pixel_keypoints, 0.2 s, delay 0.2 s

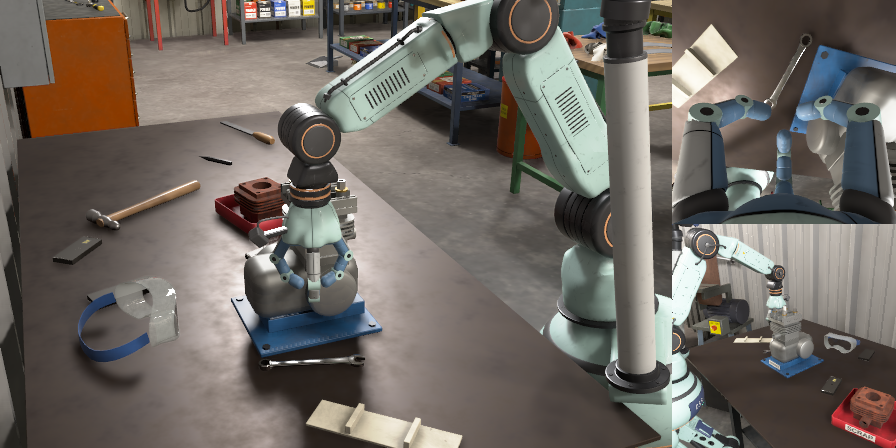R -36 102 1170, 1 91 41, -7 -41 91, 32, tips 0 -24 133, 20 12 133, -21 12 132. Base. Camera 711, 0 -91 -41

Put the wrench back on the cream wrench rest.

R474504506477623504475596507t500500500i499500500m500500500 B500500500
